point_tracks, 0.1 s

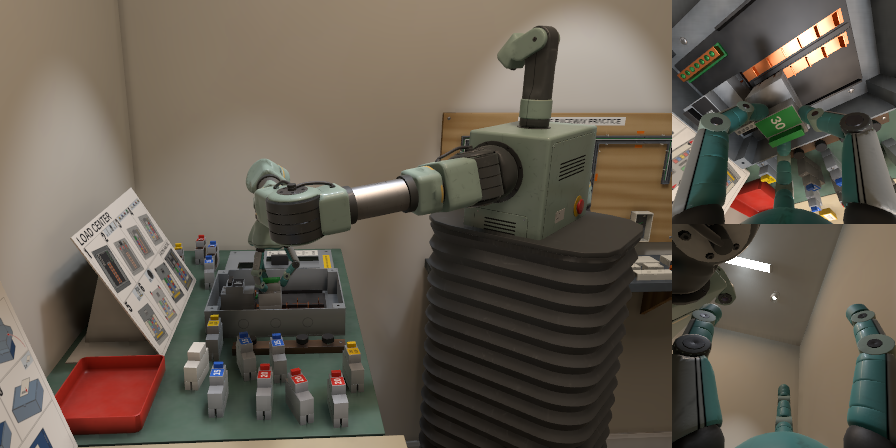R 418 -182 1532, -9 -91 -40, -40 -34 85, 142, tips 0 -82 147, 71 41 147, -71 41 147. L -149 132 1318, -1 96 29, 100 -1 7, 39, tips 0 26 144, 25 -14 145, -24 -14 145. Base. Camera 604, 1 -96 -29
0: (492.0, 196.5, 1.580)
1: (513.2, 161.8, 1.463)
2: (474.6, 147.4, 1.601)
3: (0.000, -0.082, 0.147)
4: (0.071, 0.041, 0.147)
5: (-0.071, 0.041, 0.147)
10: (268.4, 230.5, 1.284)
11: (282.9, 280.5, 1.321)
12: (256.7, 281.0, 1.316)
13: (0.000, 0.026, 0.144)
14: (0.025, -0.014, 0.145)
15: (-0.024, -0.014, 0.145)
base: (0.000, 0.000, 0.000)

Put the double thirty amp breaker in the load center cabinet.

0: (492.0, 196.5, 1.580)
1: (513.3, 161.8, 1.463)
2: (474.6, 147.4, 1.602)
10: (269.1, 232.6, 1.284)
11: (279.4, 282.8, 1.319)
12: (259.7, 282.8, 1.316)
13: (0.000, 0.002, 0.132)
14: (-0.012, 0.003, 0.121)
15: (0.012, 0.003, 0.122)
